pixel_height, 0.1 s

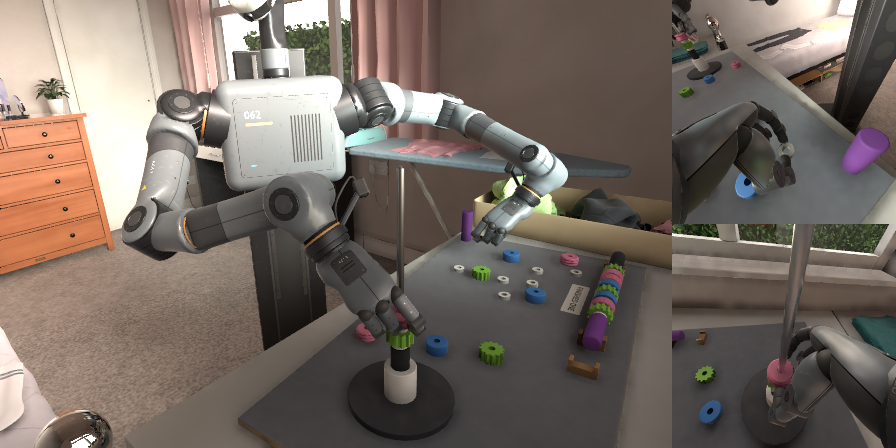R 69 340 525, 40 88 27, 39 10 -91, 29, tips 17 15 108, 27 78 109, 6 43 69, -13 41 61. L 363 439 1031, -18 91 38, 79 -9 60, 8, tips 17 -28 108, 25 -62 110, 6 -44 67, -13 -42 59. Base. Camera 489, -2 34 94, 100 5 0

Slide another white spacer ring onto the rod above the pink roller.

R390321150t500499500i499500500m500500504r500499505 L484239056500498500496t500498499i500504498m500500500r500500500 B500500500
